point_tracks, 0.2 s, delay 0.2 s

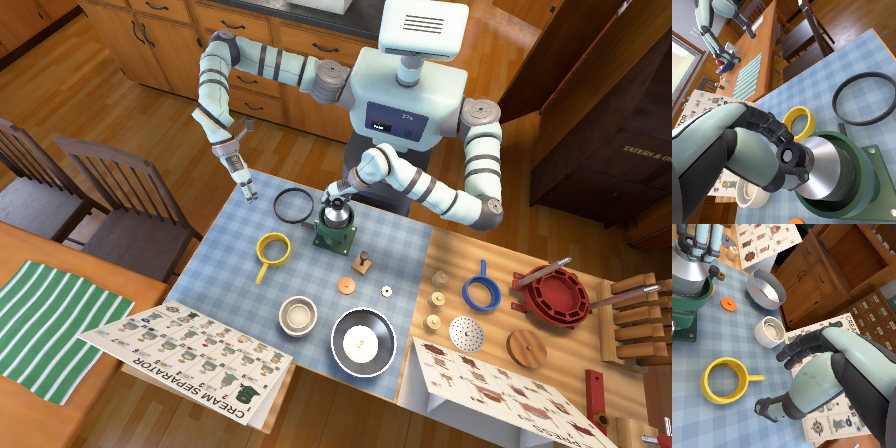R -240 -94 821, -3 47 88, 43 80 -41, 48, tips 13 9 104, 20 70 105, 5 70 105. L 5 -63 872, -2 47 88, 99 -13 9, 33, tips 13 -17 104, 20 -62 105, 6 -62 105. Base. Camera 970, 3 -47 -88
0: (236.3, 160.1, 0.715)
1: (243.8, 179.4, 0.835)
2: (251.6, 198.2, 0.807)
3: (0.013, 0.009, 0.104)
4: (0.020, 0.070, 0.105)
5: (0.005, 0.070, 0.105)
10: (337.7, 176.0, 0.766)
11: (345.4, 200.1, 0.874)
12: (327.6, 202.3, 0.870)
13: (0.013, -0.017, 0.104)
14: (0.020, -0.062, 0.105)
15: (0.006, -0.062, 0.105)
base: (0.000, 0.000, 0.000)

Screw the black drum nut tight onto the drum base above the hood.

0: (236.3, 160.1, 0.715)
1: (243.8, 179.5, 0.834)
2: (251.6, 198.2, 0.807)
10: (337.4, 176.2, 0.766)
11: (341.1, 194.9, 0.882)
12: (331.0, 207.5, 0.861)
15: (0.006, -0.061, 0.105)
